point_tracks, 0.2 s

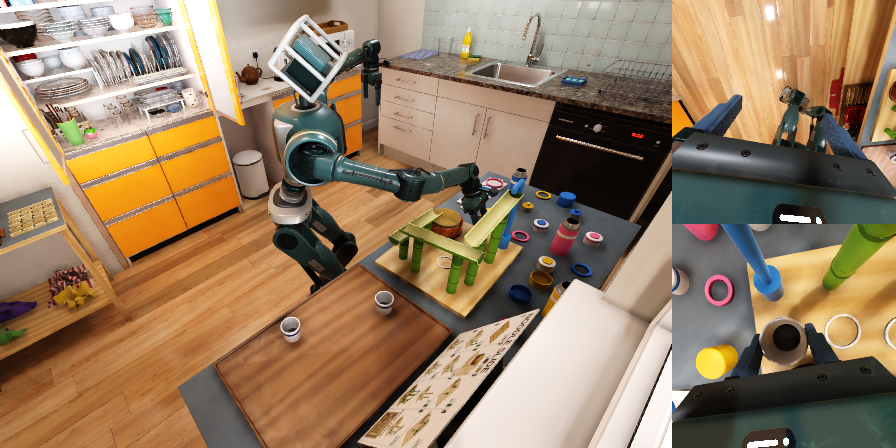R 542 -2 1250, 39 86 32, -65 50 -57, 57. L 162 -568 1529, 7 79 61, 37 55 -75, 110. Base. Camera 896, -6 -78 -62
0: (472.6, 193.6, 1.211)
1: (484.9, 217.4, 1.272)
2: (476.6, 227.8, 1.228)
10: (370.4, 69.8, 1.455)
11: (377.1, 102.0, 1.480)
12: (364.4, 94.1, 1.577)
base: (0.000, 0.000, 0.000)

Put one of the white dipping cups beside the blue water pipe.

0: (472.8, 195.1, 1.215)
1: (484.7, 219.1, 1.273)
2: (477.2, 228.5, 1.234)
10: (370.4, 69.8, 1.455)
11: (377.1, 102.0, 1.480)
12: (364.3, 94.1, 1.577)
